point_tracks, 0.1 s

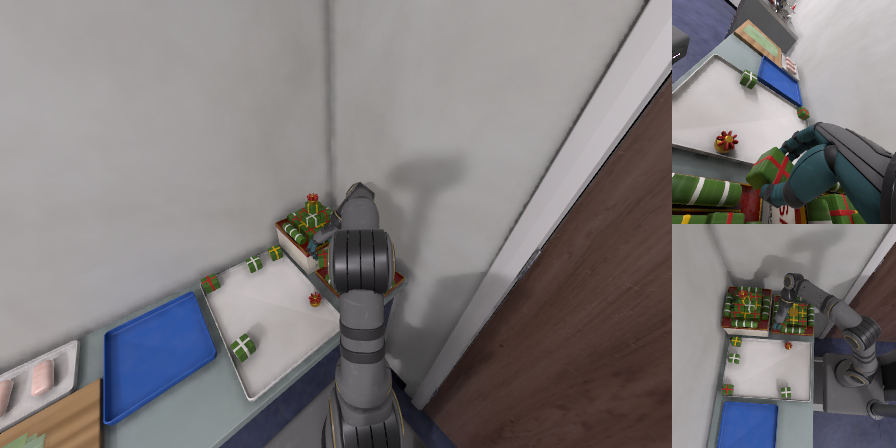R -37 97 691, 0 81 59, -98 11 -14, 37, tips 13 14 104, 18 63 105, 3 64 105. Base. Camera 620, 0 -80 -59
0: (321.7, 223.1, 0.620)
1: (332.2, 253.2, 0.695)
2: (313.9, 255.6, 0.687)
3: (0.013, 0.014, 0.104)
4: (0.018, 0.063, 0.105)
5: (0.003, 0.064, 0.105)
base: (0.000, 0.000, 0.000)

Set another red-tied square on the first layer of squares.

0: (331.5, 218.2, 0.623)
1: (338.7, 250.0, 0.694)
2: (325.2, 249.8, 0.695)
3: (0.014, 0.030, 0.101)
4: (0.017, 0.053, 0.103)
5: (0.003, 0.059, 0.104)
